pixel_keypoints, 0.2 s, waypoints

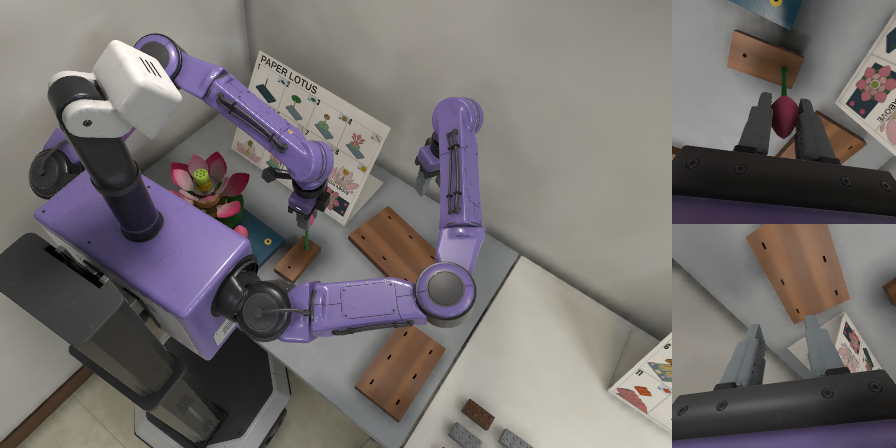R 212 -87 1045, -7 52 85, -91 32 -26, 42. L -66 -13 1083, -7 53 85, 43 -75 50, 27. Base. Camera 1085, 7 -52 -85

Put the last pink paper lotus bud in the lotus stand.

L472444498474480497467500500 B500500500
